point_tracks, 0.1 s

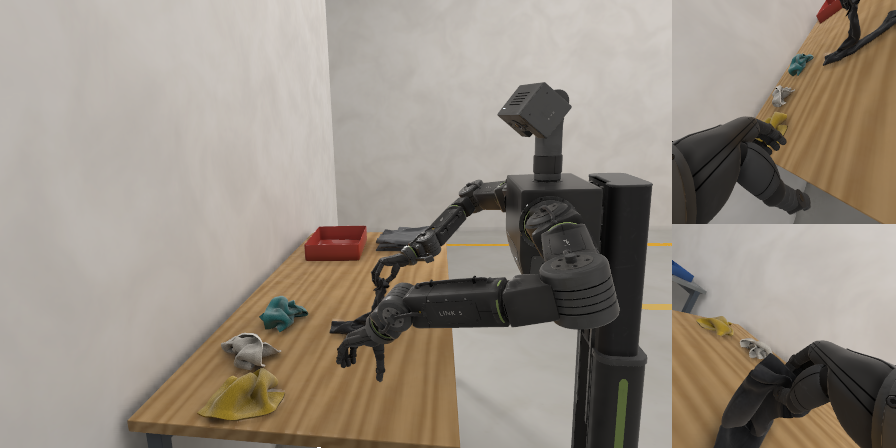R 140 188 1523, -40 92 -5, -90 -40 -18, 1, tips 12 36 102, 18 50 105, 3 50 105, -11 45 102, -23 47 92. L 60 296 1006, 0 96 28, 69 21 -70, 66, tips 12 0 104, 18 -78 105, 4 -79 105, -11 -79 102, -23 -80 90. Base. Camera 676, -6 -97 -22
0: (395.0, 248.1, 1.530)
1: (383.0, 284.8, 1.525)
2: (376.9, 282.2, 1.521)
3: (0.012, 0.036, 0.102)
4: (0.018, 0.050, 0.105)
5: (0.003, 0.050, 0.105)
6: (-0.011, 0.045, 0.102)
7: (-0.023, 0.047, 0.092)
10: (365.2, 313.8, 0.973)
11: (379.7, 375.7, 0.976)
12: (349.3, 358.5, 1.036)
13: (0.012, 0.000, 0.104)
14: (0.018, -0.078, 0.105)
15: (0.004, -0.079, 0.105)
16: (-0.011, -0.079, 0.102)
17: (-0.023, -0.080, 0.090)
base: (0.000, 0.000, 0.000)

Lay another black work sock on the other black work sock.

0: (396.5, 249.4, 1.533)
1: (384.4, 286.0, 1.528)
2: (378.8, 283.6, 1.524)
3: (0.014, 0.046, 0.098)
4: (0.017, 0.043, 0.102)
5: (0.004, 0.047, 0.103)
10: (365.1, 313.9, 0.972)
11: (379.7, 375.8, 0.976)
12: (349.2, 358.6, 1.036)
17: (-0.023, -0.080, 0.089)
